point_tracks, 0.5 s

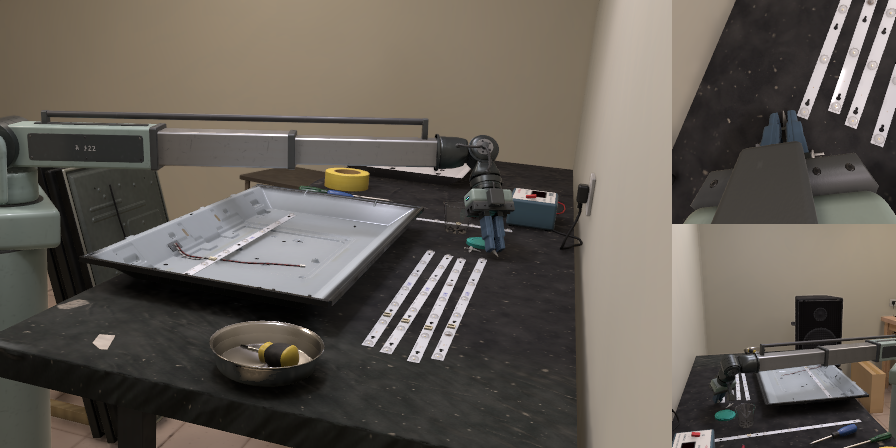R 341 46 1571, 6 94 -34, -97 -2 -22, 12. Camera 433, 7 -97 -24
0: (486.5, 192.8, 1.612)
1: (500.8, 244.5, 1.574)
2: (487.0, 244.4, 1.567)

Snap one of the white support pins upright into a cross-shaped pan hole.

0: (456.7, 165.1, 1.581)
1: (464.6, 217.8, 1.542)
2: (450.8, 216.9, 1.540)
